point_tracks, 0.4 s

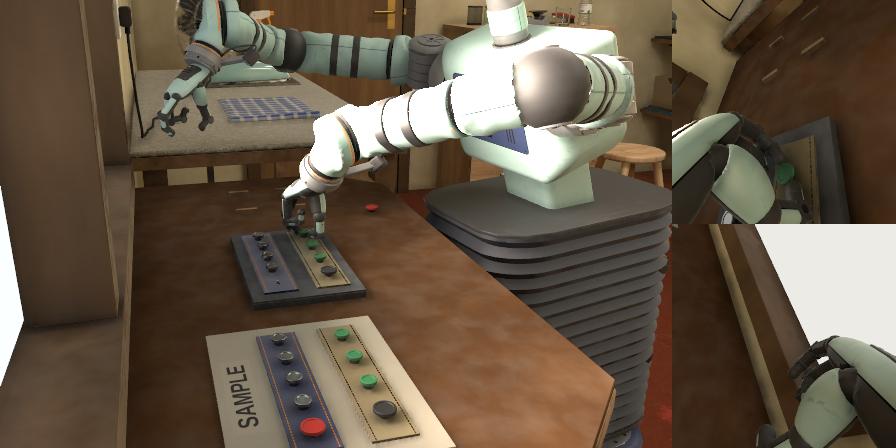R -252 -154 1139, 0 94 34, -65 25 -72, 34, tips 12 8 93, 13 71 94, 6 36 62. L -52 21 1058, 0 94 33, 74 23 -64, 12, tips 14 -22 91, 15 -55 92, 6 -37 57. Base. Camera 406, 0 -94 -34
0: (181.4, 60.2, 1.099)
1: (199.0, 130.1, 1.159)
2: (173.5, 135.0, 1.120)
3: (0.012, 0.008, 0.093)
4: (0.013, 0.071, 0.094)
5: (0.006, 0.036, 0.062)
10: (300.8, 162.2, 1.017)
11: (309.3, 238.7, 1.048)
12: (295.2, 233.9, 1.068)
13: (0.014, -0.022, 0.091)
14: (0.015, -0.055, 0.092)
15: (0.006, -0.037, 0.057)
base: (0.000, 0.000, 0.000)

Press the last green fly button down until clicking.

0: (181.5, 60.1, 1.099)
1: (199.1, 130.0, 1.159)
2: (173.5, 134.9, 1.120)
3: (0.012, 0.007, 0.093)
4: (0.012, 0.072, 0.094)
5: (0.006, 0.036, 0.063)
10: (301.0, 159.4, 1.016)
11: (309.5, 236.0, 1.046)
12: (295.4, 231.3, 1.066)
13: (0.014, -0.023, 0.091)
14: (0.015, -0.057, 0.091)
15: (0.006, -0.037, 0.062)
